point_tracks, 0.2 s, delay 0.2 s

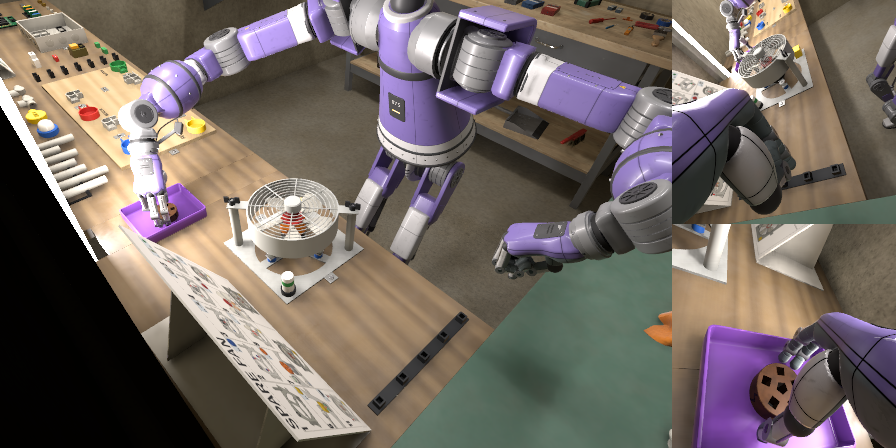R -414 -33 1016, -4 72 69, 24 68 -69, 70, tips 15 4 125, 24 88 125, 6 89 125, -10 41 64. L 290 82 686, -4 72 70, 86 38 -34, 0, tips 21 -44 81, 18 -48 125, 6 -43 75, -10 -40 66. Base. Camera 727, 4 -72 -70
0: (150.0, 168.9, 0.932)
1: (163.9, 197.2, 1.047)
2: (162.3, 221.9, 0.984)
3: (0.015, 0.004, 0.125)
4: (0.024, 0.088, 0.125)
5: (0.006, 0.089, 0.125)
6: (-0.010, 0.041, 0.064)
10: (541.7, 220.2, 0.602)
11: (519.4, 276.0, 0.683)
12: (507.1, 270.8, 0.689)
13: (0.021, -0.044, 0.081)
14: (0.018, -0.048, 0.125)
15: (0.006, -0.043, 0.075)
16: (-0.010, -0.040, 0.066)
base: (0.000, 0.000, 0.000)

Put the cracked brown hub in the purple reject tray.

0: (145.2, 138.3, 0.886)
1: (160.2, 171.5, 1.000)
2: (158.3, 195.6, 0.938)
5: (0.006, 0.090, 0.125)
6: (-0.010, 0.040, 0.066)
10: (541.6, 220.1, 0.602)
11: (519.4, 275.9, 0.683)
12: (507.0, 270.7, 0.689)
13: (0.021, -0.045, 0.080)
14: (0.017, -0.048, 0.125)
15: (0.006, -0.043, 0.074)
base: (0.000, 0.000, -0.001)
